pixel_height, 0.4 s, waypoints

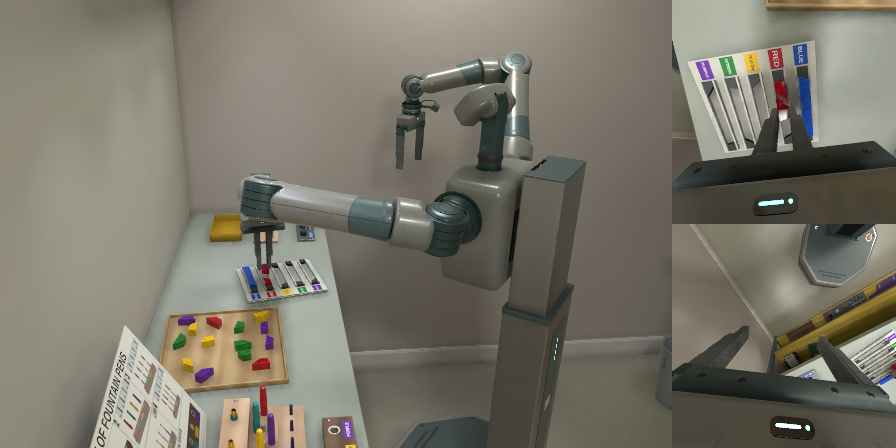R 259 583 2022, 0 100 0, -56 0 -83, 128. L -221 818 1674, 0 100 0, -95 0 -30, 19. Base. Camera 886, 0 38 93, 100 0 0

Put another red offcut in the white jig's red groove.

R408160304500500500500 L263266061500500500481 B500500500
